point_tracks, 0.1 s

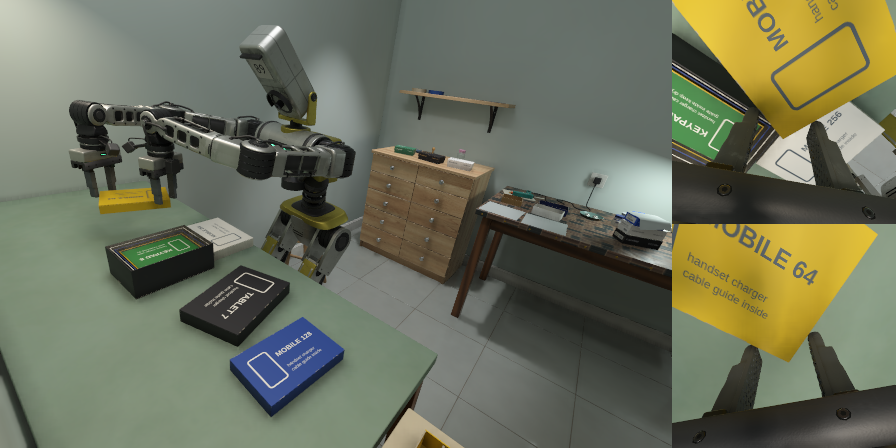R -662 -97 916, -11 91 41, -26 37 -89, 44. L -486 -77 919, -11 90 42, 26 -38 89, 45. Base. Camera 526, 11 -90 -41
0: (94.2, 146.8, 0.867)
1: (112.3, 186.1, 0.945)
2: (91.8, 192.3, 0.888)
10: (160.1, 154.3, 0.869)
11: (172.9, 192.6, 0.948)
12: (156.1, 199.5, 0.890)
base: (0.000, 0.000, 0.000)

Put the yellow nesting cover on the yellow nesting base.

0: (94.5, 146.7, 0.867)
1: (112.6, 186.0, 0.945)
2: (92.4, 192.2, 0.888)
10: (160.0, 154.3, 0.868)
11: (172.6, 192.6, 0.947)
12: (155.9, 199.5, 0.889)
base: (0.000, 0.000, 0.020)
